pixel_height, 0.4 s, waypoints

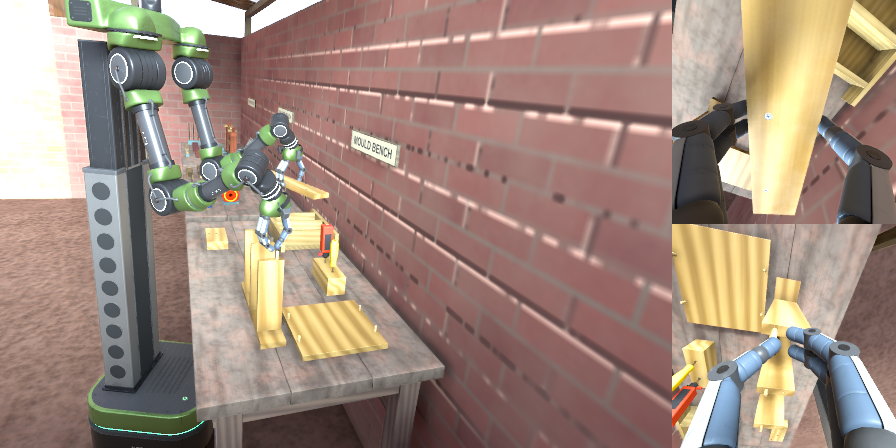R -141 450 1129, 0 100 0, -83 0 -56, 6, tips 0 -12 146, 12 11 147, -12 11 147. L -154 396 1697, -3 100 2, 73 1 69, 68, tips 0 43 145, 12 -43 146, -12 -43 146. Base. Camera 745, 3 31 95, 100 -8 0

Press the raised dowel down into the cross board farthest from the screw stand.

R273250276501499500501t500499500i500501500m500501500 L289180350500500500485t500464492i500531492m500531494 B500500500
